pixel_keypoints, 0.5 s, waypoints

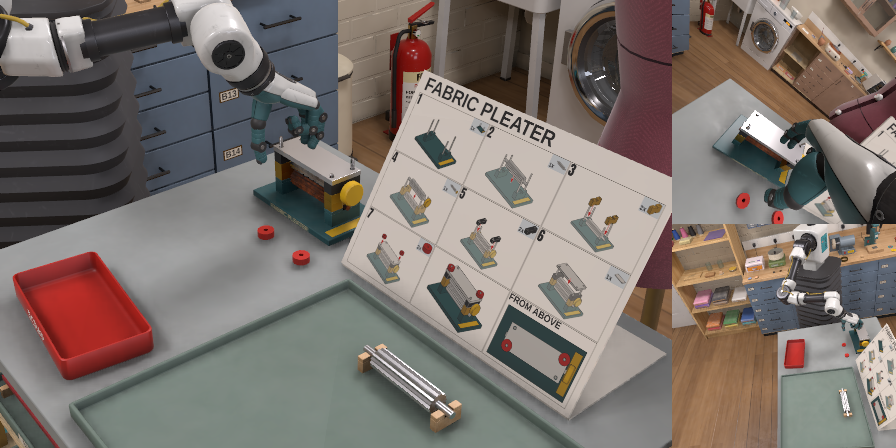R -74 -115 1431, 1 85 52, 78 -33 53, 70, tips 15 4 124, 24 89 125, 6 89 125, -10 41 66, -21 39 60. Base. Camera 786, 0 -85 -52

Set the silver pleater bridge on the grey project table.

R478274537455396535503370536t500500500i499500500m500500500r500500499l500500500 B500500500
